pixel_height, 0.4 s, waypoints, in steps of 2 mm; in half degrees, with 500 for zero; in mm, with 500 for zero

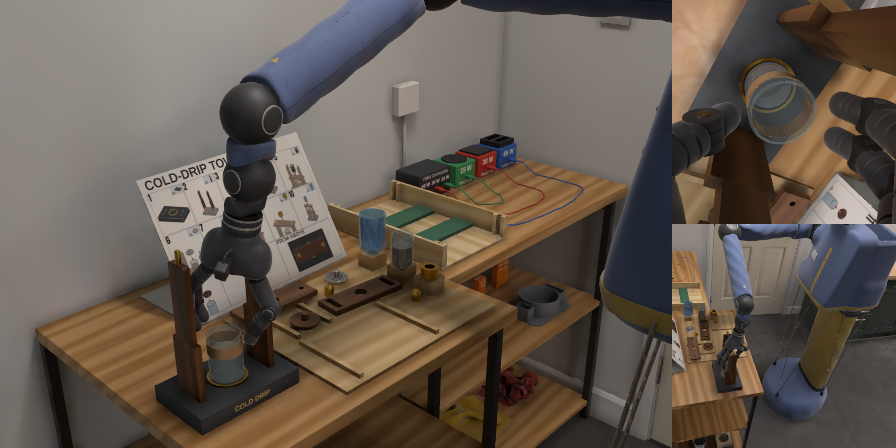R -191 651 1124, -22 97 7, -94 -23 26, 68, tips 0 -46 176, 15 44 178, -15 44 178. Camera 1560, -1 39 92, 100 2 0

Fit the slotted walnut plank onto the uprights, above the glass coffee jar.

R218232534499501499501t500501500i500500500m500501500
